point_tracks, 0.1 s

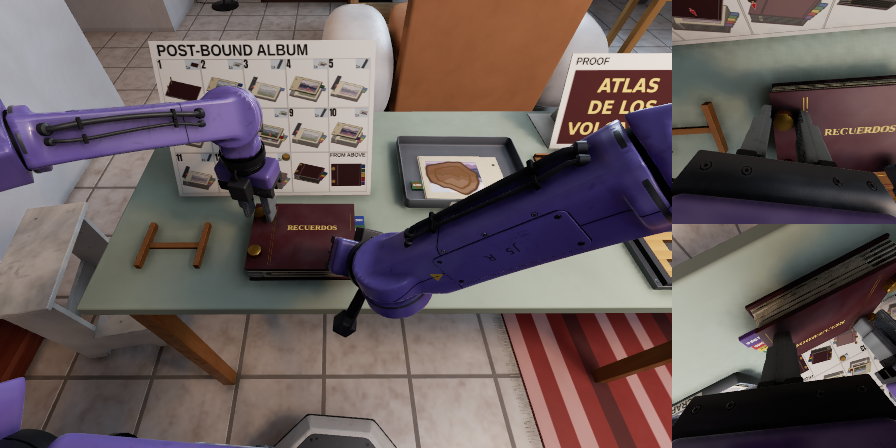R 17 50 565, -22 -3 97, -95 -23 -23, 0. L -145 -25 623, 0 60 80, 97 19 -15, 33. Base. Head 4 53. Camera 545, 0 -60 -80
0: (366.9, 261.8, 0.448)
1: (350.1, 252.8, 0.567)
2: (339.2, 250.4, 0.563)
10: (245.2, 162.8, 0.527)
11: (272.2, 212.3, 0.619)
12: (246.4, 207.1, 0.627)
base: (0.000, 0.000, 0.000)
head: (0.071, 0.930)

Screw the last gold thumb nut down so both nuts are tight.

0: (366.7, 262.2, 0.451)
1: (350.2, 253.6, 0.570)
2: (339.3, 251.1, 0.566)
10: (245.3, 162.3, 0.527)
11: (272.4, 204.7, 0.630)
12: (245.7, 213.6, 0.617)
head: (0.072, 0.929)
